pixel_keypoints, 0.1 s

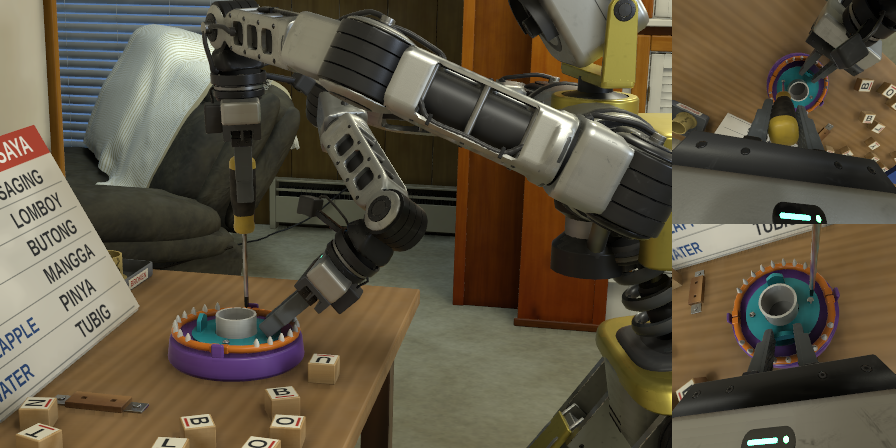R -78 124 1407, -73 62 30, 19 -24 95, 26. L -117 -44 1420, 4 97 26, 10 25 -96, 31. Base. Camera 522, 1 -97 -25

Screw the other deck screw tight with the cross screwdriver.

R506559500434651504441638497 L403309500409453503408442497 B500500500
